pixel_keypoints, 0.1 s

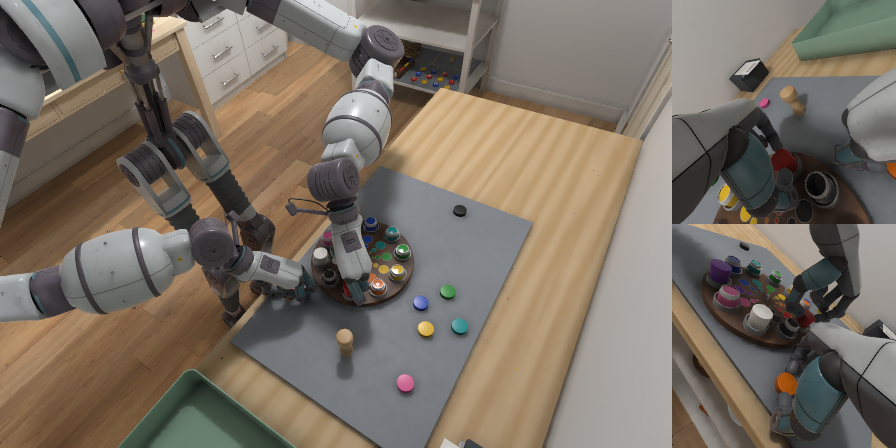R -109 170 973, 9 64 76, 98 6 -17, 15, tips 24 33 133, 26 84 134, 8 53 89. L 37 141 927, 9 65 76, -36 -69 63, 17, tips 25 -32 133, 26 -84 135, 9 -56 79. Base. Camera 846, -8 -65 -76

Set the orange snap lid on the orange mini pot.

R443563501447604500458606502t500502500i500497500m500500496 L512545499511580502518603497t500502501i499498500m500500500 B500500500
